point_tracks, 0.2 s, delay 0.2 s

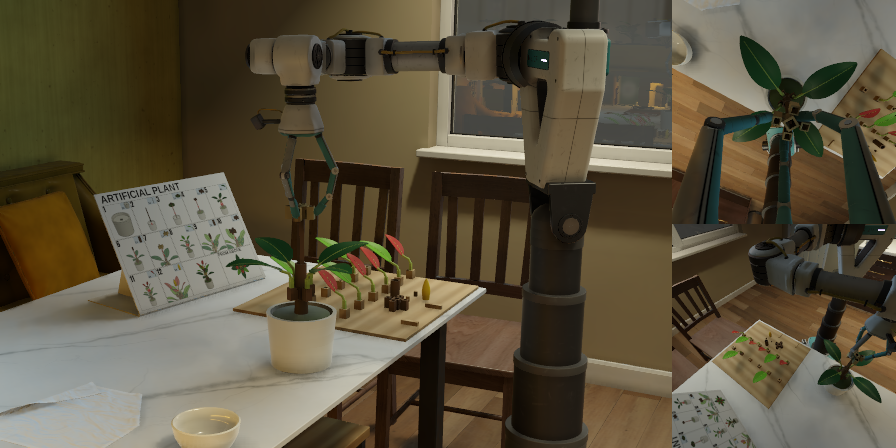R -64 -28 1863, 1 98 20, 46 -19 87, 38, tips 0 -25 200, 22 13 200, -22 13 199. Base. Camera 698, 1 -98 -22
0: (300.5, 146.3, 1.839)
1: (294.2, 211.2, 1.838)
2: (309.1, 205.9, 1.888)
3: (0.000, -0.025, 0.200)
4: (0.022, 0.013, 0.200)
5: (-0.022, 0.013, 0.199)
base: (0.000, 0.000, 0.000)

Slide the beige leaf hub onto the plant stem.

0: (300.6, 157.5, 1.842)
1: (296.2, 221.5, 1.848)
2: (307.3, 217.4, 1.885)
3: (0.000, -0.018, 0.198)
4: (0.014, 0.008, 0.197)
5: (-0.014, 0.008, 0.197)
